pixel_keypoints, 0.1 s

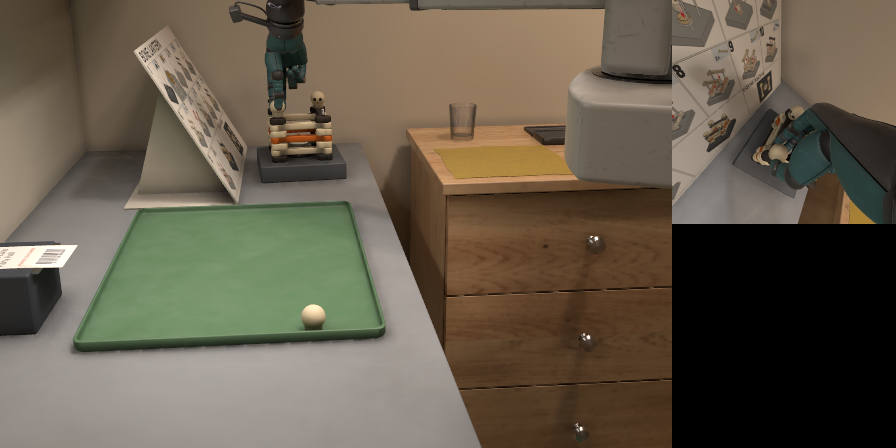R -107 -223 1600, 2 100 8, -9 -8 99, 19, tips 14 29 122, 24 64 123, 6 63 123, -8 29 64, -17 31 56. Base. Camera 431, -2 -95 -31

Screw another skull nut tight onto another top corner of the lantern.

R447222497438319504444321494t505516495i498491498m499493497r500500499l500500501 B500500500
